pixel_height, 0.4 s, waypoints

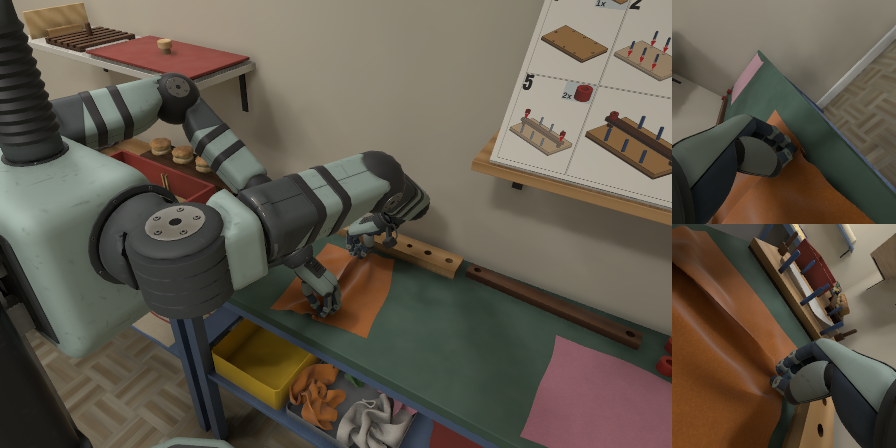R 67 681 831, 0 100 2, -89 -1 46, 0, tips 14 36 102, 18 48 105, 4 46 104, -11 44 103. L -24 682 652, 0 100 -1, -89 1 45, 0, tips 14 -44 99, 18 -47 104, 4 -53 103, -11 -50 103. Base. Camera 694, 1 58 81, 100 -2 0

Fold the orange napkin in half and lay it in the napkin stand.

R359256007499501500501t501516492i498484494m500495499r500498500 L317310007500500501500t501493496i498512495m500503500r500502499 B500500499
